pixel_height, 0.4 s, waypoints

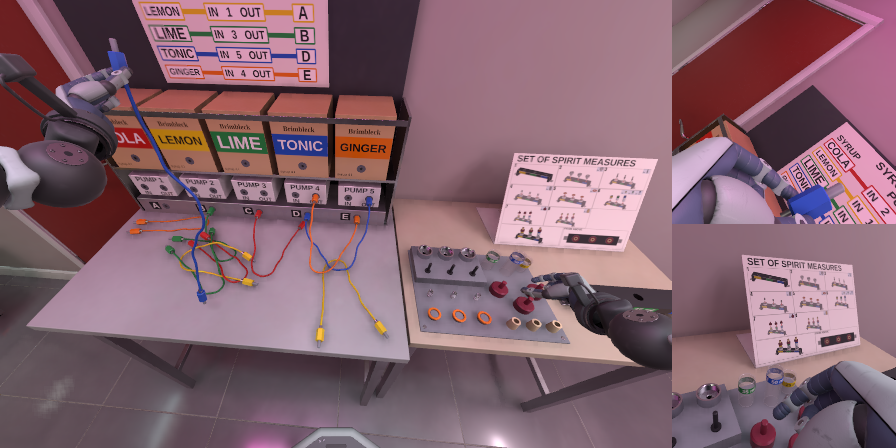R 417 457 275, -37 77 52, 82 0 57, 17, tips 13 19 105, 13 59 105, 6 36 62, -8 34 56. L -325 101 417, 35 -26 90, 92 -8 -38, 6, tips 12 -26 105, 13 -52 105, 6 -38 53, -8 -36 47. Base. Head 0 45. Camera 649, 0 71 71, 100 0 0

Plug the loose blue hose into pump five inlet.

R533284191500500501499t500500500i500500500m500500499r500500500 L120071549500500500494t501491498i501509498m500500500r500500500 B540408573
